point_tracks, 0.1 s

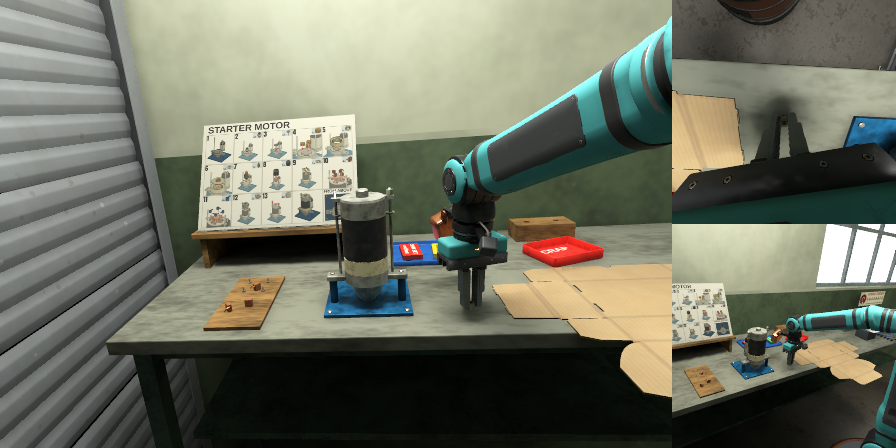R 247 139 735, 7 96 27, -98 12 -17, 12. Camera 385, -8 -96 -28
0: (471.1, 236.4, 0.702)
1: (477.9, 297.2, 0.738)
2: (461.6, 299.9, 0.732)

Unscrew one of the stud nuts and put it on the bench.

0: (470.9, 243.8, 0.706)
1: (474.6, 304.4, 0.740)
2: (464.6, 306.1, 0.737)
